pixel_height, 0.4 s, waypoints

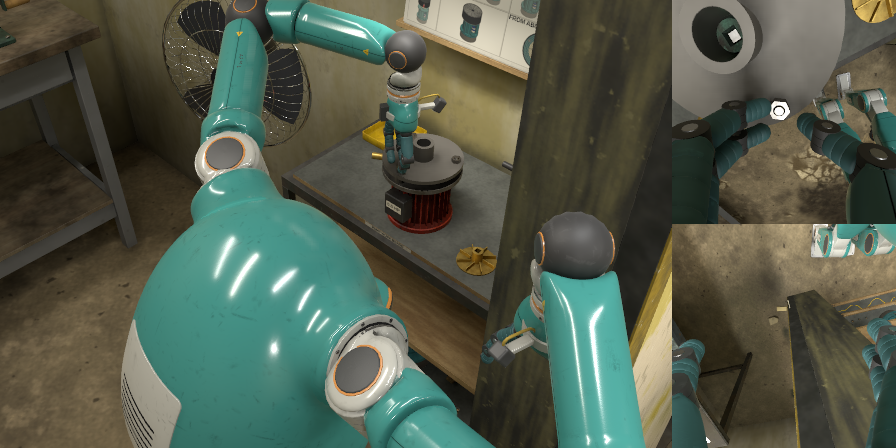R 218 723 508, 0 100 0, -53 0 85, 126, tips 0 -75 146, 12 74 147, -12 74 147. L 99 837 1122, -1 100 0, 20 0 -98, 20, tips 0 19 145, 12 -18 146, -12 -18 146. Base. Camera 1024, -2 66 75, 100 3 0

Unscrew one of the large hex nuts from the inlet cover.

R535390301500500500500 L398161187499603500501t500500500i500500500m500500500 B500500500
